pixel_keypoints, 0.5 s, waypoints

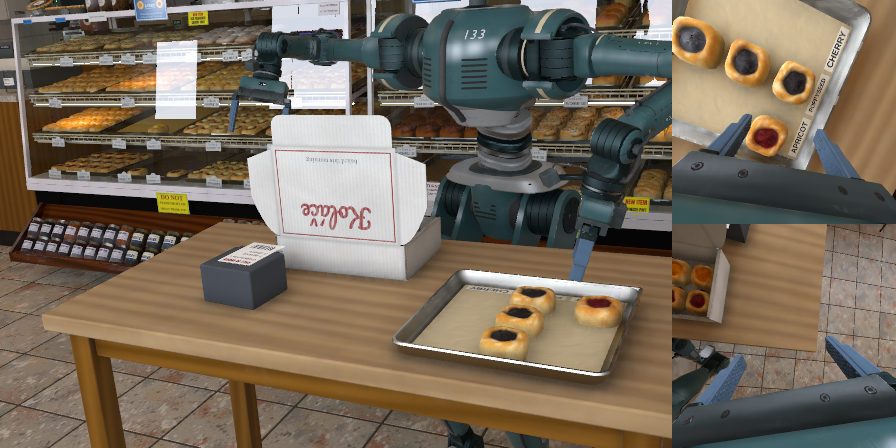R -189 -223 1862, -17 98 -7, -98 -16 10, 110. L 397 63 1281, -16 91 37, 32 -31 90, 86. Base. Camera 559, -8 -95 -29

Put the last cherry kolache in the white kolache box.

R429286500 L787466470770551473759586475 B500500500
